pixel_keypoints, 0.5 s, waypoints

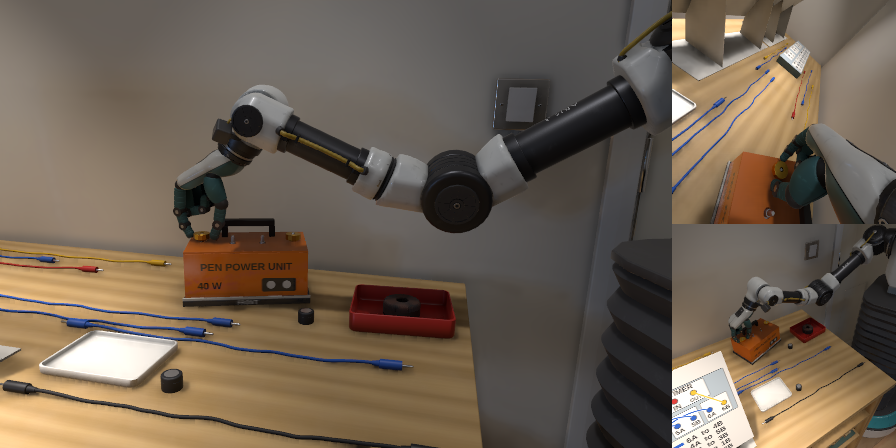R -220 11 825, -2 97 24, -97 -8 24, 16, tips 14 25 124, 15 68 125, 7 44 67, -10 40 58, -22 42 53. Base. Camera 1138, 3 -97 -23

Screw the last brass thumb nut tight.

R363399503375506516356509486t501500500i500499500m500499507r500500506l501498506 B500500500
